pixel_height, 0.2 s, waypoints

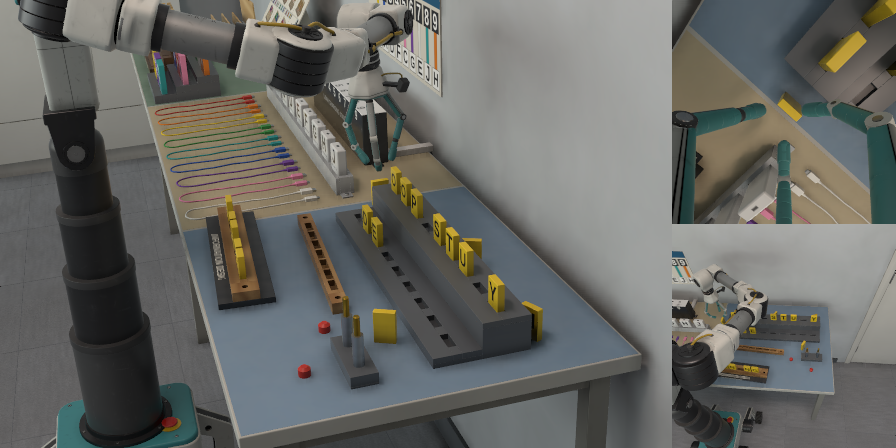R 45 715 1861, 8 100 4, -88 10 -46, 46, tips 0 -29 200, 25 14 199, -25 15 199. Base. Camera 813, -3 42 91, 100 6 0

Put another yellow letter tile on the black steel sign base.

R376159095497422504501t500500500i500500500m500501500 B501500500
